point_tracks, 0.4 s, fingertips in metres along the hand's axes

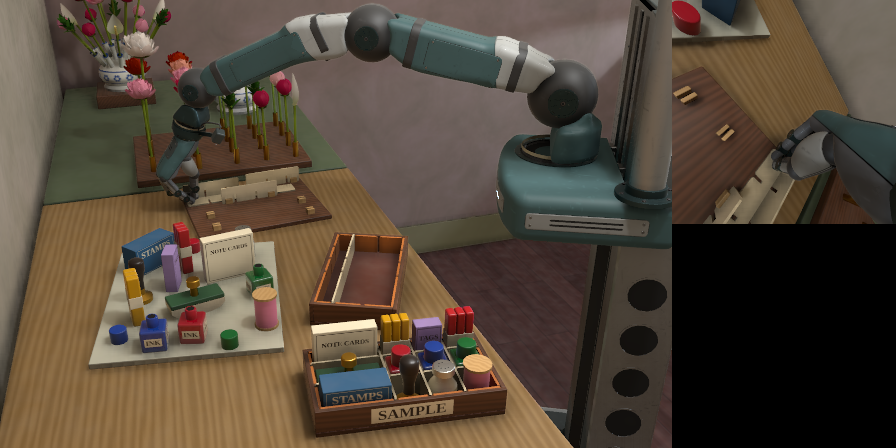R -299 -59 1527, 29 68 68, -88 46 -9, 0, tips 14 43 124, 22 52 125, 4 51 125. Base. Camera 637, -2 -90 -44
0: (165.1, 151.7, 1.446)
1: (195.1, 192.5, 1.528)
2: (186.4, 197.0, 1.526)
3 thumb: (0.014, 0.043, 0.124)
4 index: (0.022, 0.052, 0.125)
5 middle: (0.004, 0.051, 0.125)
base: (0.000, 0.000, 0.000)

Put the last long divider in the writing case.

0: (167.4, 152.5, 1.448)
1: (197.5, 193.1, 1.530)
2: (188.9, 197.5, 1.528)
3 thumb: (0.014, 0.046, 0.123)
4 index: (0.021, 0.051, 0.125)
5 middle: (0.005, 0.050, 0.125)
base: (0.000, 0.000, -0.001)
